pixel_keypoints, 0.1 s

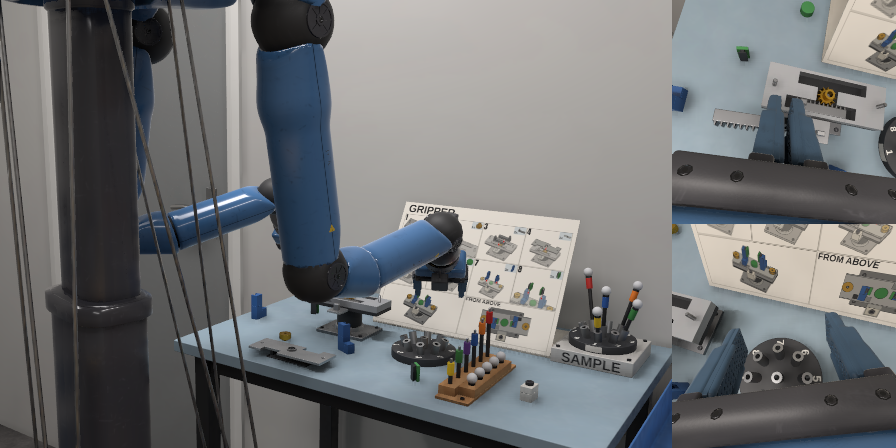R 212 131 1570, 10 52 85, 99 4 -14, 76. L -48 90 1684, 32 65 69, 86 11 -50, 8. Base. Camera 549, 1 -98 -18

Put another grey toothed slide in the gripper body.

R603552500578592500626596500 L485496504508553502500550500 B500500500
